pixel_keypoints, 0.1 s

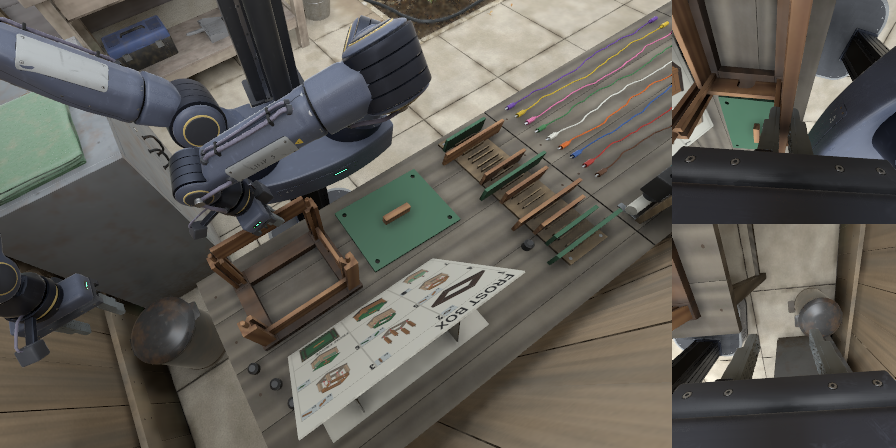R -443 178 603, 9 46 88, -84 51 -19, 56. L -128 -12 682, 37 26 89, -54 -72 43, 8. Base. Camera 777, -9 -46 -88

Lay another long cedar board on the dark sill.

R209616500285622500246656500 L404465507437487503442497508 B500500500
